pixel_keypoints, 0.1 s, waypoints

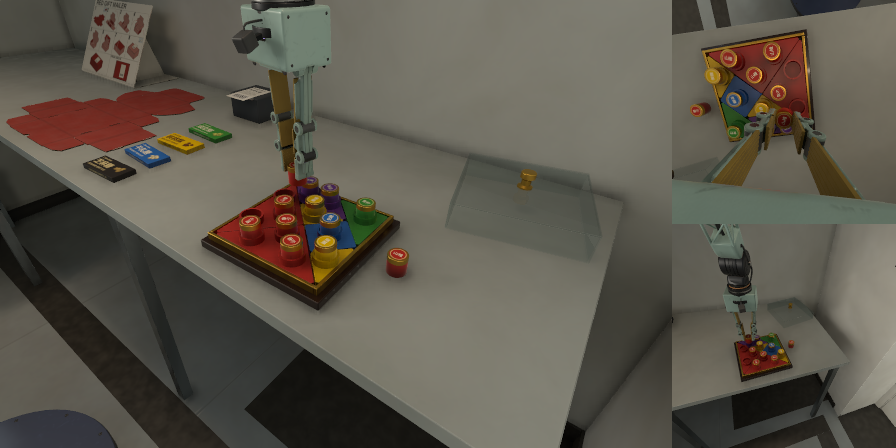R -70 -112 675, 2 83 56, -62 -43 65, 33. Base. Camera 1236, 1 -82 -57

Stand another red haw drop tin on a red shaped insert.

R443311532454417534441403526 B500500500
